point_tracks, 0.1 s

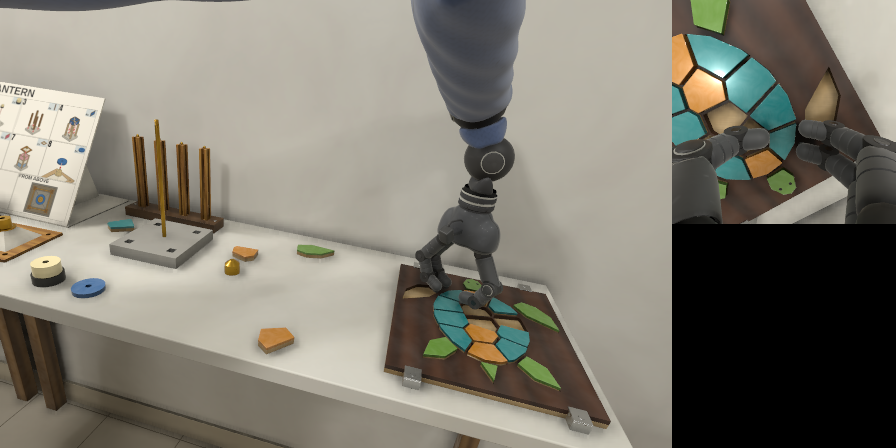R 219 133 730, -12 91 39, -61 -37 70, 32, tips 0 -28 159, 15 26 160, -15 26 160. Base. Camera 409, 11 -91 -39
0: (466.0, 236.3, 0.683)
1: (461.8, 300.3, 0.712)
2: (439.4, 286.5, 0.748)
3: (0.000, -0.028, 0.159)
4: (0.015, 0.026, 0.160)
5: (-0.015, 0.026, 0.160)
base: (0.000, 0.000, 0.000)

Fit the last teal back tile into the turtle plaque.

0: (468.6, 228.6, 0.677)
1: (467.9, 295.7, 0.699)
2: (438.2, 278.0, 0.747)
3: (0.000, -0.036, 0.159)
4: (0.015, 0.034, 0.160)
5: (-0.015, 0.035, 0.160)
